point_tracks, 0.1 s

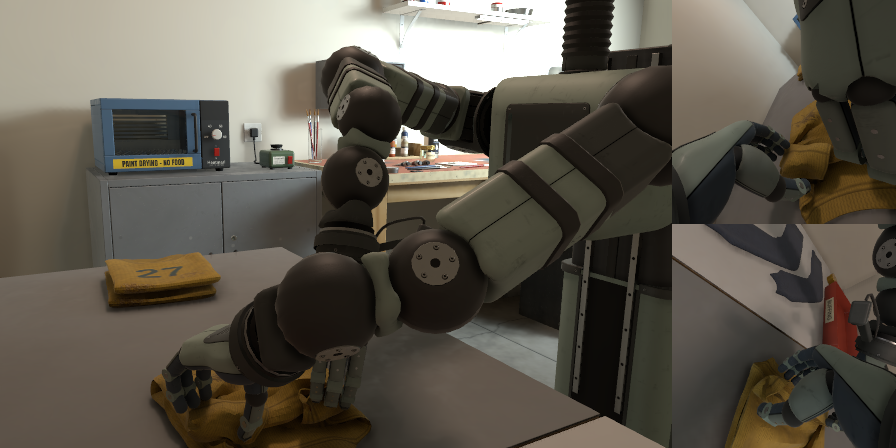R 5 154 565, -14 91 39, -2 39 -92, 45, tips 13 11 104, 18 69 105, 3 68 105, -10 69 102. L -102 168 511, -17 88 44, 78 39 -49, 45, tips 12 -11 105, 18 -68 105, 4 -68 105, -11 -69 102. Base. Camera 310, 1 -98 -19
0: (359.2, 272.0, 0.518)
1: (340.4, 357.0, 0.595)
2: (339.7, 399.0, 0.535)
3: (0.013, 0.011, 0.104)
4: (0.018, 0.069, 0.105)
5: (0.003, 0.068, 0.105)
6: (-0.010, 0.069, 0.102)
10: (233.4, 300.0, 0.458)
11: (247.2, 429.2, 0.495)
12: (198.2, 389.5, 0.527)
13: (0.012, -0.011, 0.105)
14: (0.018, -0.068, 0.105)
15: (0.004, -0.068, 0.105)
16: (-0.011, -0.069, 0.102)
base: (0.000, 0.000, 0.000)

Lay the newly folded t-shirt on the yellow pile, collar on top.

0: (356.6, 261.5, 0.522)
1: (341.1, 351.4, 0.595)
2: (340.8, 390.5, 0.534)
4: (0.018, 0.068, 0.105)
6: (-0.011, 0.069, 0.103)
10: (229.5, 288.2, 0.461)
11: (246.3, 421.0, 0.493)
12: (196.9, 384.2, 0.526)
15: (0.003, -0.068, 0.105)
